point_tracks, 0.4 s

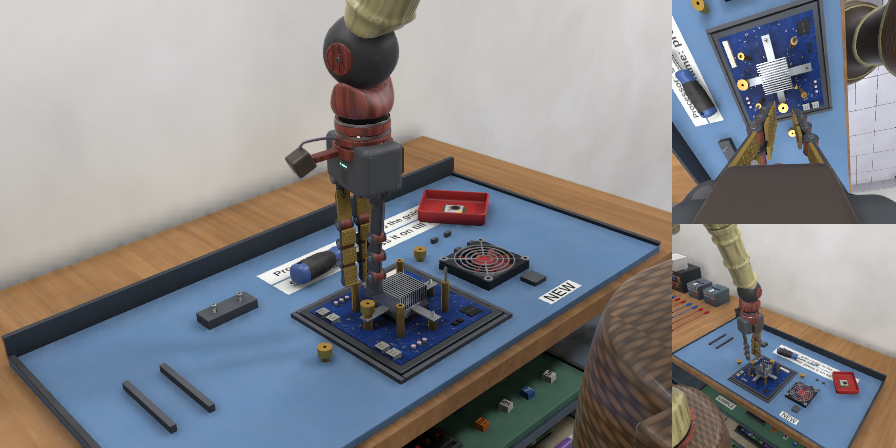R 37 61 1002, 4 90 44, 50 37 -79, 25. Camera 596, -4 -90 -43
0: (362.9, 183.3, 0.950)
1: (355.5, 265.2, 1.020)
2: (374.8, 280.3, 0.985)

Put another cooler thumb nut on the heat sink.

0: (335.6, 187.2, 0.921)
1: (320.0, 277.4, 0.979)
2: (359.2, 280.4, 0.969)
